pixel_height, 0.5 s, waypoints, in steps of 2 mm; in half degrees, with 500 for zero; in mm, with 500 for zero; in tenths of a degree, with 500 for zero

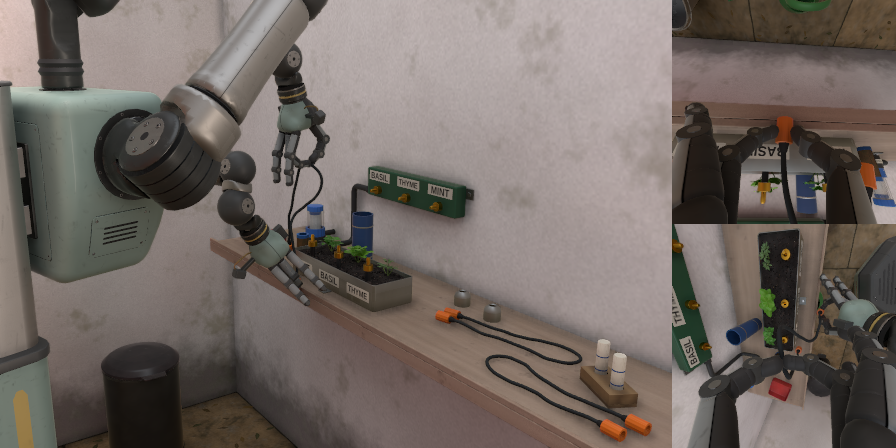R -55 240 1433, 22 96 16, -73 28 -62, 0, tips 0 -10 130, 23 77 145, 0 6 133, -23 77 145. L -94 500 1401, 47 82 34, -56 -3 83, 11, tips 0 16 144, 23 -90 139, 0 -13 145, -23 -92 138. Base. Camera 1349, 0 25 97, 100 -1 0

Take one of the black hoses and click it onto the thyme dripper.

R306159560500500500500t500518486i500501499m500471474r500501499 L313259458500500500489t500473486i500500500m500537477r500503502 B500500500
